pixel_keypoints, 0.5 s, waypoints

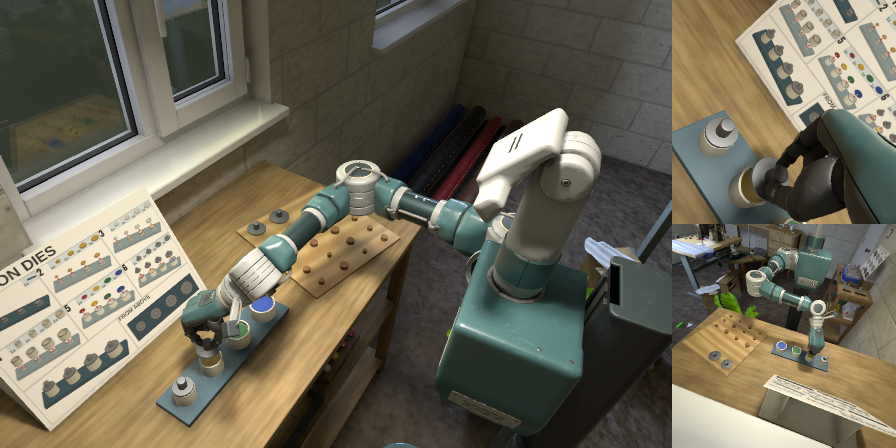R -258 236 910, -6 76 64, -99 -11 3, 5, tips 15 33 124, 16 60 125, 7 45 63, -10 43 56, -22 42 51. Base. Camera 889, 6 -76 -65

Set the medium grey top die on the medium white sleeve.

R367630521378687520369686520t500507498i501493498m500499501r500500500l500500500 B500500500
